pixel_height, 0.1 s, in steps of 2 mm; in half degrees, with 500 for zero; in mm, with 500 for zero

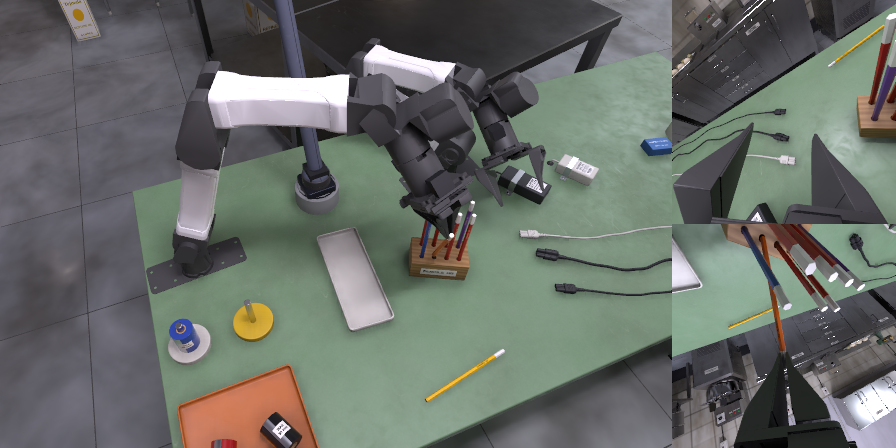R 173 590 456, 52 71 -47, 82 -26 51, 6. L 344 652 593, 35 51 -78, -79 61 4, 75. Camera 1620, -1 78 62, 100 1 0

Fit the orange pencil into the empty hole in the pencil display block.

R445231514500500500494 L519192484
